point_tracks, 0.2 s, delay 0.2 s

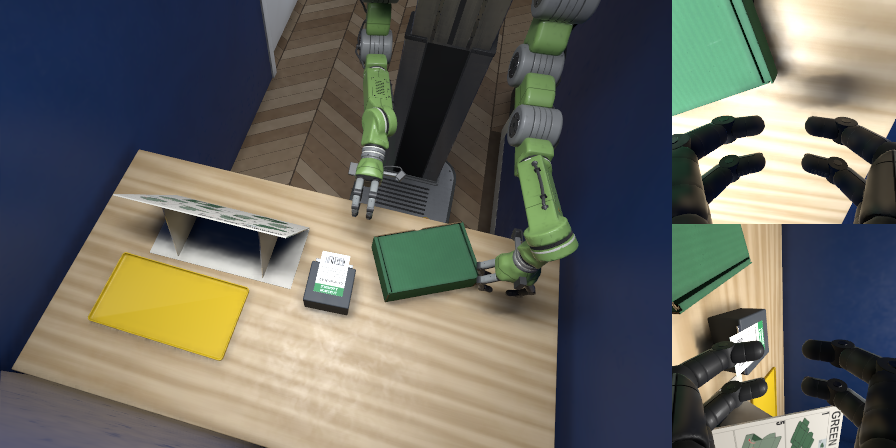R 63 -16 1023, -19 97 -13, -5 -14 -99, 30, tips 19 -23 131, 18 23 131, -18 23 131, -18 -23 130. L 394 151 1003, -6 49 87, 98 18 -3, 32, tips 19 24 131, 18 -24 131, -18 -24 130, -18 24 131. Base. Camera 1101, 2 -43 -90
0: (368.9, 170.7, 1.039)
1: (360.0, 218.2, 1.048)
2: (360.2, 215.0, 0.999)
3: (0.019, -0.023, 0.131)
4: (0.018, 0.023, 0.131)
5: (-0.018, 0.023, 0.131)
6: (-0.018, -0.023, 0.130)
10: (518.4, 265.1, 0.898)
11: (506.7, 286.5, 1.002)
12: (485.6, 282.7, 1.003)
13: (0.019, 0.024, 0.131)
14: (0.018, -0.024, 0.131)
15: (-0.018, -0.024, 0.130)
16: (-0.018, 0.024, 0.131)
base: (0.000, 0.000, 0.000)

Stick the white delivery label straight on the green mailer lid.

0: (368.4, 170.5, 1.039)
1: (359.7, 218.0, 1.048)
2: (359.8, 214.8, 0.998)
6: (-0.018, -0.023, 0.131)
10: (518.1, 264.7, 0.898)
11: (506.6, 286.2, 1.002)
12: (485.6, 282.4, 1.004)
base: (0.008, -0.057, 0.002)
